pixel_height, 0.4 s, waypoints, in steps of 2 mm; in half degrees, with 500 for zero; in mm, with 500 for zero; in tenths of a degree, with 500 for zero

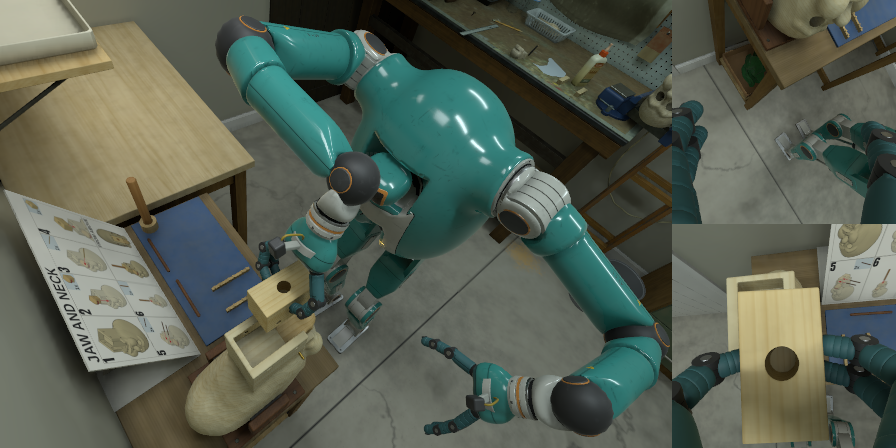R 16 545 237, -32 88 -35, -63 8 77, 50, tips 0 -35 135, 12 32 131, -12 32 132. L 312 654 129, -54 80 24, -8 -33 94, 126, tips 0 75 145, 12 -74 147, -12 -74 147. Base. Camera 1620, 16 80 57, 98 -20 0

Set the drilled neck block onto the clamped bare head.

R281295538499500500485t500521490i500487497m500487497 L431383483499500501500 B500500500
